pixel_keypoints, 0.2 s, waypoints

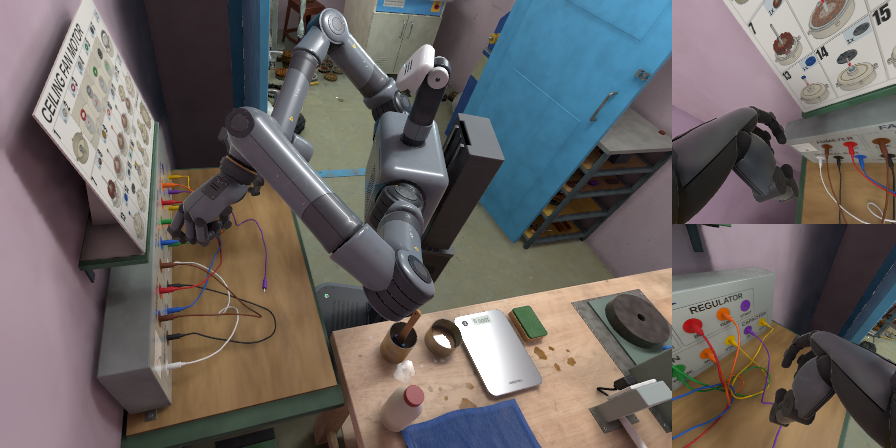R -263 -106 1081, -47 77 43, -56 -64 53, 18, tips 17 22 107, 26 70 109, 6 44 75, -13 40 66. L -246 26 694, -19 75 63, 63 -40 67, 18, tips 18 -22 107, 26 -70 109, 6 -44 75, -13 -40 67. Base. Camera 951, 16 -66 -74

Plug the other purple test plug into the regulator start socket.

R435409479424469480416456480t500500500i500500500m500500500r500500500 L366441500378512503358526497t500500500i500499500m500500499r500500500 B500500500
